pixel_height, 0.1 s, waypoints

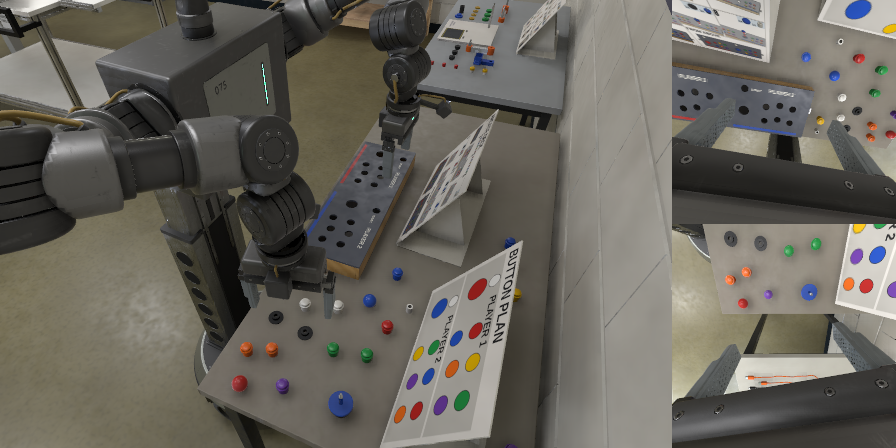R -77 551 375, 0 100 0, 98 0 -17, 110. L 133 562 779, 0 100 0, -44 0 -90, 110. Base. Camera 907, -1 70 71, 100 1 0

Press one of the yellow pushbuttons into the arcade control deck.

R290305352500500500500 L394158341
